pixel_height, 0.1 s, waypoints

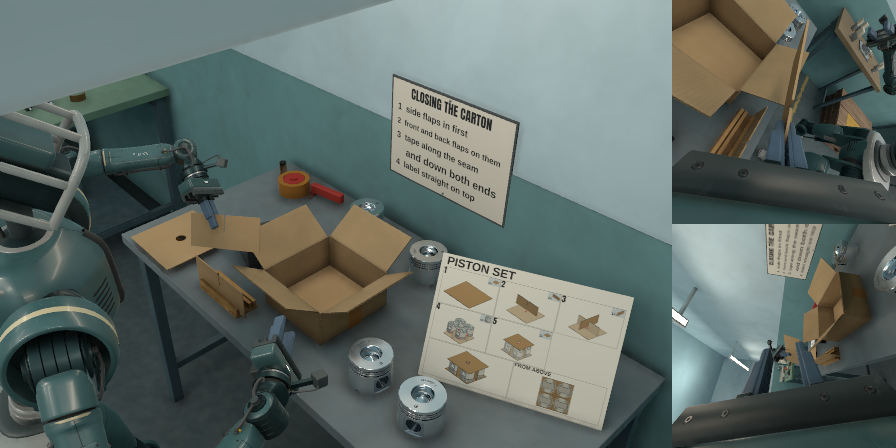R -116 909 974, 8 -1 100, 36 93 -2, 33. L -325 973 1439, 40 65 -65, -50 -44 -75, 2. Base. Camera 1228, -1 56 83, 100 2 0

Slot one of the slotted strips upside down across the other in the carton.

R281334294504505541500 L234230301461477508498
